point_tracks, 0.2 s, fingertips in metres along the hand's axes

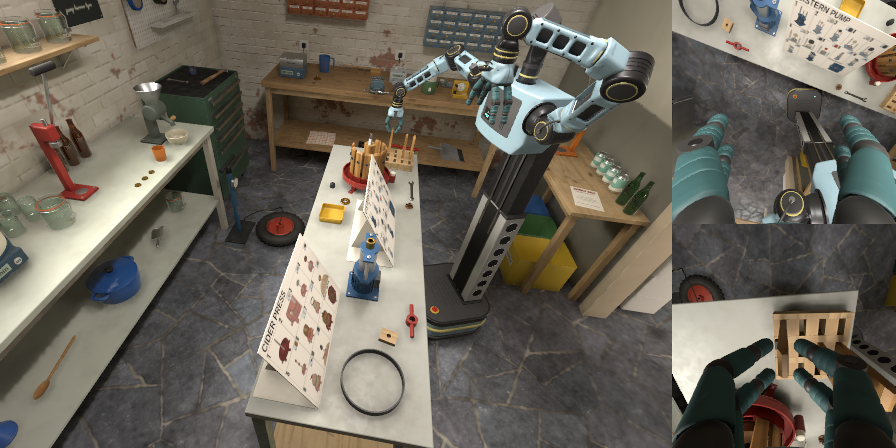R 324 -538 1927, -5 75 66, 98 18 -13, 21, tips 19 -19 131, 19 18 131, -19 18 131, -19 -18 131. L 438 -332 986, -5 75 66, -20 -65 73, 112, tips 19 66 131, 19 -66 131, -19 -66 131, -19 66 131. Base. Camera 1022, 6 -75 -66
0: (395.7, 107.9, 1.848)
1: (388.5, 127.9, 1.929)
2: (395.6, 128.9, 1.924)
3 thumb: (0.019, -0.019, 0.131)
4 index: (0.019, 0.018, 0.131)
5 middle: (-0.019, 0.018, 0.131)
6 ring: (-0.019, -0.018, 0.131)
10: (501.0, 65.2, 0.907)
11: (474.2, 100.0, 1.034)
12: (497.8, 118.5, 0.938)
13 thumb: (0.019, 0.066, 0.131)
14 index: (0.019, -0.066, 0.131)
15 middle: (-0.019, -0.066, 0.131)
16 ring: (-0.019, 0.066, 0.131)
base: (0.000, 0.000, 0.000)

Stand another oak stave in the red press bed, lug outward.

0: (395.6, 107.8, 1.847)
1: (389.3, 128.0, 1.928)
2: (394.7, 128.8, 1.925)
3 thumb: (0.019, -0.013, 0.131)
4 index: (0.019, 0.014, 0.131)
5 middle: (-0.019, 0.013, 0.131)
6 ring: (-0.019, -0.013, 0.131)
10: (500.9, 65.2, 0.907)
11: (474.1, 99.9, 1.034)
12: (497.7, 118.5, 0.938)
